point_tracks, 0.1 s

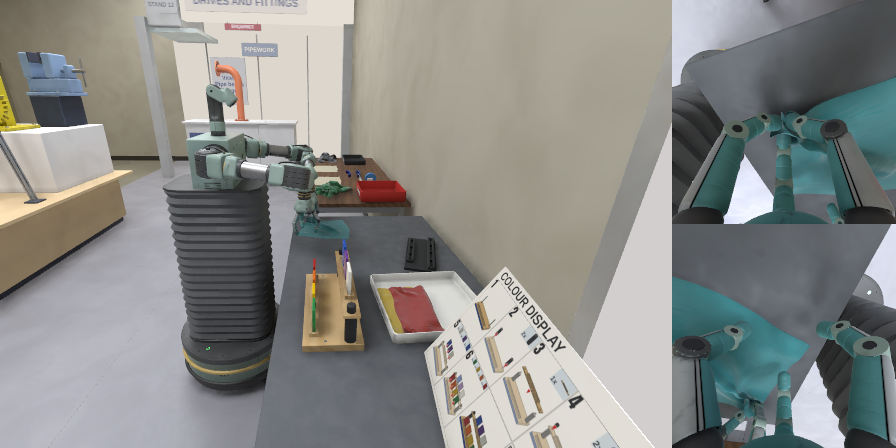R -144 23 1516, -2 93 37, -98 -8 17, 82, tips 0 -49 146, 42 25 147, -43 25 147. L -139 -22 1687, -2 93 36, 96 -9 28, 3, tips 0 9 145, 6 -5 144, -9 -6 144. Base. Camera 617, 1 -93 -37
0: (303.5, 203.4, 1.471)
1: (314.7, 229.0, 1.507)
2: (293.4, 227.0, 1.524)
3: (0.000, -0.049, 0.146)
4: (0.042, 0.025, 0.147)
5: (-0.043, 0.025, 0.147)
10: (307.8, 196.4, 1.643)
11: (310.3, 218.5, 1.690)
12: (305.9, 218.9, 1.683)
13: (0.000, 0.009, 0.145)
14: (0.006, -0.005, 0.144)
15: (-0.009, -0.006, 0.144)
base: (0.000, 0.000, 0.000)

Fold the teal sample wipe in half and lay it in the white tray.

0: (303.3, 204.2, 1.471)
1: (314.7, 229.5, 1.509)
2: (293.0, 227.9, 1.523)
3: (0.000, -0.050, 0.146)
4: (0.043, 0.025, 0.147)
10: (307.9, 196.9, 1.644)
11: (310.0, 219.0, 1.691)
12: (306.2, 219.3, 1.686)
13: (0.000, -0.001, 0.139)
14: (-0.005, 0.003, 0.137)
15: (0.001, 0.001, 0.137)
